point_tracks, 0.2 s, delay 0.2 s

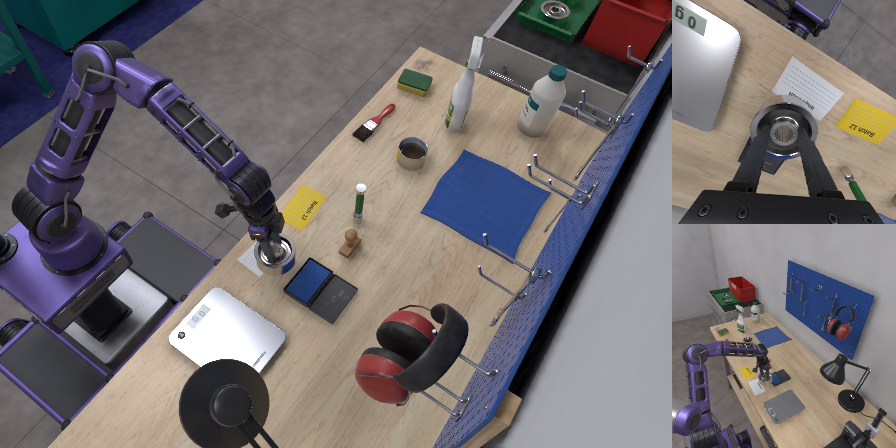R -141 59 1234, 10 56 82, 20 -82 53, 38. Camera 1174, 3 -54 -84
0: (262.1, 218.9, 1.135)
1: (270.1, 259.3, 1.218)
2: (276.6, 238.0, 1.249)

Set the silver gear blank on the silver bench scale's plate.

0: (233.6, 256.1, 1.085)
1: (242.6, 294.3, 1.170)
2: (252.5, 276.1, 1.194)
